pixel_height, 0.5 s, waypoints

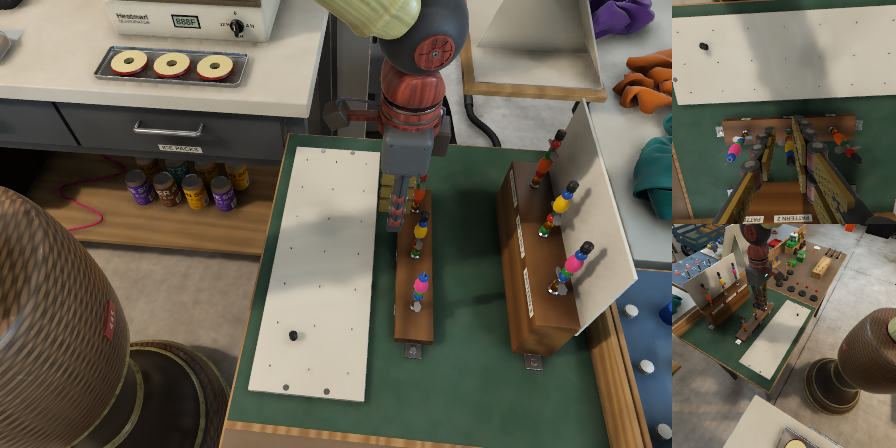R 79 530 392, 1 100 -1, 11 0 99, 22. Camera 665, 0 82 57, 100 1 0

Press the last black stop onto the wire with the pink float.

R290319061500509501500
